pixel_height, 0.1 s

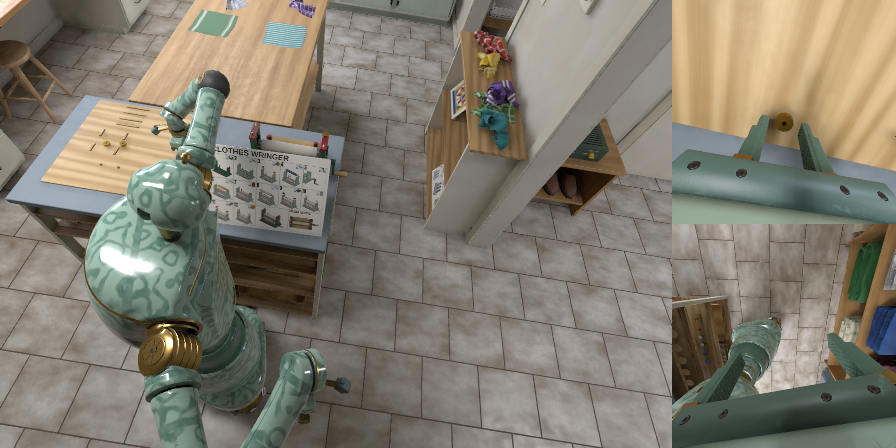R 4 946 144, 1 100 0, 12 0 -99, 110. L -501 1179 1057, 0 100 -1, 11 1 99, 40. Base. Camera 1219, 7 84 54, 100 -9 0

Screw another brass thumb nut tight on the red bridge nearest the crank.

R301390273 L187156029500500500500 B500500500
